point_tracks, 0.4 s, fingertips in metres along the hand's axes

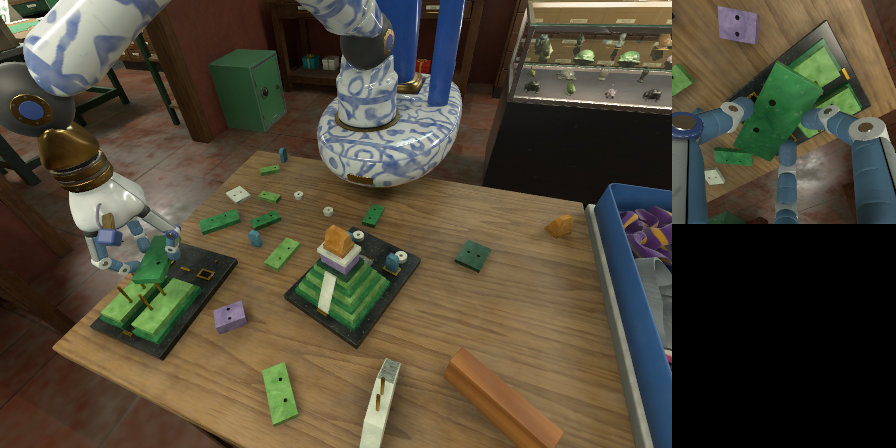R -302 49 513, 10 72 69, -100 8 5, 41, tips 0 -39 147, 19 15 144, -18 15 144. Base. Camera 1318, -7 -72 -69
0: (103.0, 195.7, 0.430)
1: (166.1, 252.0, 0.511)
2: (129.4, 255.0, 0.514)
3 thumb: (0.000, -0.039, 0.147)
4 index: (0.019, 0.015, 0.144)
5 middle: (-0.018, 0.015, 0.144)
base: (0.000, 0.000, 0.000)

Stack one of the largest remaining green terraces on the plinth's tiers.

0: (64.0, 213.5, 0.465)
1: (120.9, 268.2, 0.540)
2: (101.3, 262.6, 0.554)
3 thumb: (0.000, -0.021, 0.142)
4 index: (0.016, 0.005, 0.141)
5 middle: (-0.014, 0.002, 0.140)
